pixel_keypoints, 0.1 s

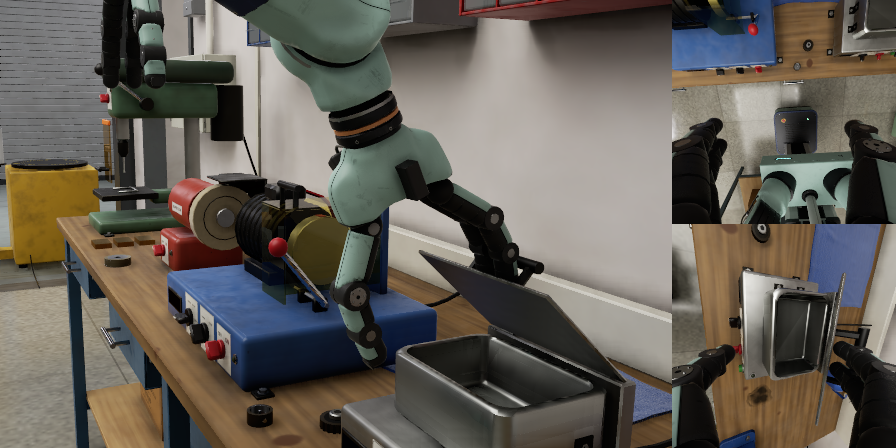R 94 75 691, 36 86 35, 81 -47 33, 128, tips 0 -76 176, 15 74 178, -15 74 178. L -243 -186 888, -1 98 18, 45 16 -88, 152, tips 0 92 177, 15 -91 178, -15 -91 178. Camera 433, 1 -98 -18

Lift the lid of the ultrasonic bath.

R592403519563628512684522517t500500500i500502500m500502500 L298130500318270500288274500
